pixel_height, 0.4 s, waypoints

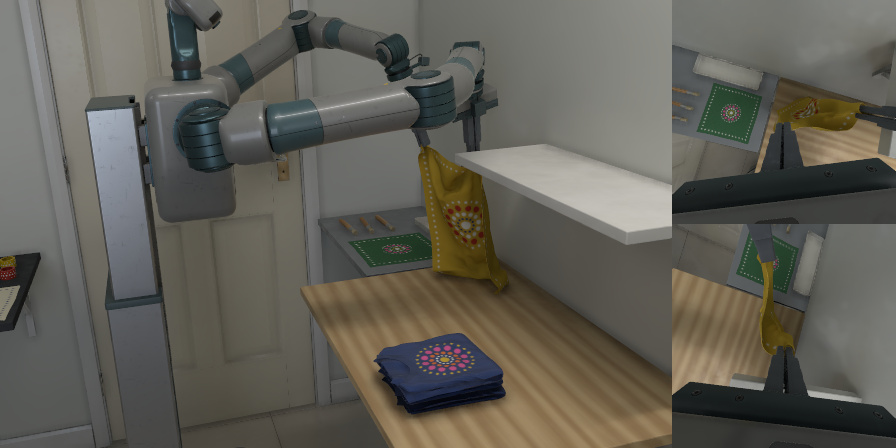R 329 390 1773, 12 95 30, 90 -23 36, 3. L 219 379 1900, 32 95 7, 61 -15 -78, 2. Base. Camera 764, -1 30 95, 100 5 0

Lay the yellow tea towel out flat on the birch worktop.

R422194282503533497502 L390177292502534496498 B500500500
